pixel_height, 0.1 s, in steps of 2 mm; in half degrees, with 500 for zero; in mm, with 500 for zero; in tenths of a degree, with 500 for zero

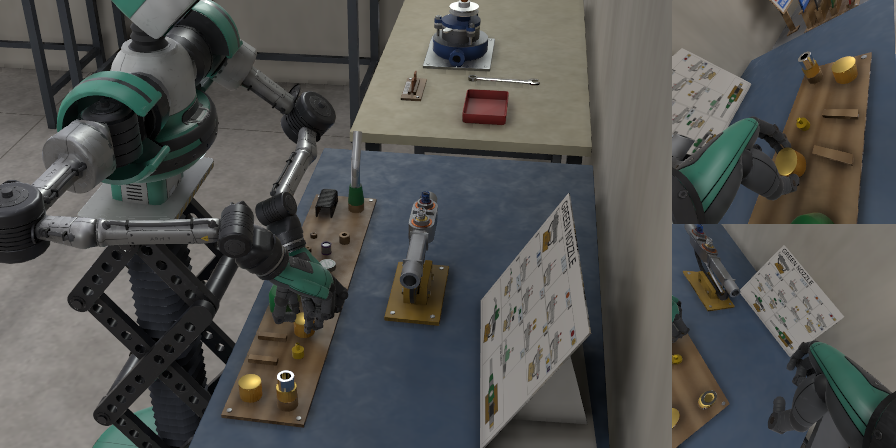R -69 925 1200, 0 100 0, 97 0 23, 27, tips 16 17 107, 16 76 107, 6 44 74, -10 40 66, -21 39 60. L -96 1130 1470, 1 100 -2, -55 2 83, 38, tips 15 -18 125, 23 -72 126, 6 -71 126, -10 -40 66, -22 -39 59. Base. Camera 1969, -2 53 85, 100 3 0

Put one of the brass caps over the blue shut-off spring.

R309319522500500500501t499500500i500500500m500500500r500500500l500500500 L303318419500500500483t501486498i500507499m500502499r500500497l501500498
